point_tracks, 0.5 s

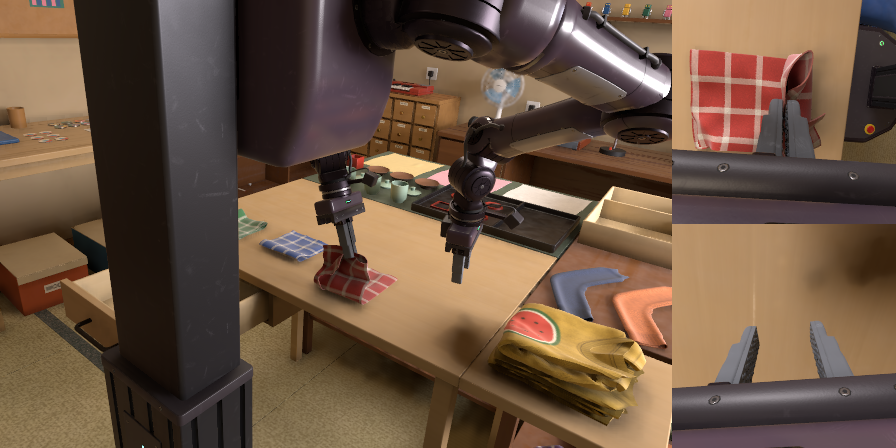R 255 93 996, 4 85 52, -46 48 -75, 45. L 30 59 1036, 22 97 12, -60 23 -77, 3. Base. Camera 1332, 6 -92 -39
0: (465.6, 218.3, 0.934)
1: (464.0, 260.1, 1.021)
2: (455.5, 277.7, 0.971)
10: (336.7, 195.6, 1.021)
11: (345.9, 252.1, 1.027)
12: (352.0, 249.2, 1.045)
base: (0.000, 0.000, 0.000)

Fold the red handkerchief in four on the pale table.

0: (465.8, 218.4, 0.933)
1: (464.1, 260.1, 1.021)
2: (455.6, 277.7, 0.971)
10: (354.7, 202.0, 1.081)
11: (355.9, 256.3, 1.066)
12: (360.5, 255.9, 1.082)
